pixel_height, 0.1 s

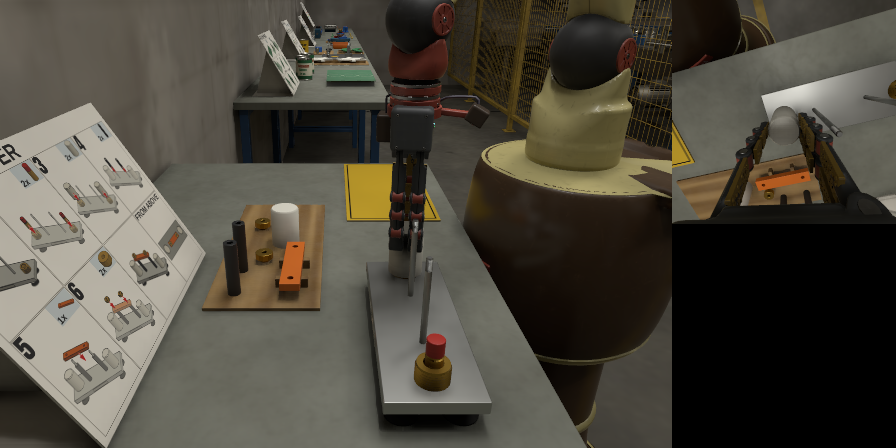R 102 298 656, 1 100 0, -20 1 -98, 47. Camera 410, 0 41 91, 100 0 0

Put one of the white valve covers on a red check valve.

R404228110501558501491
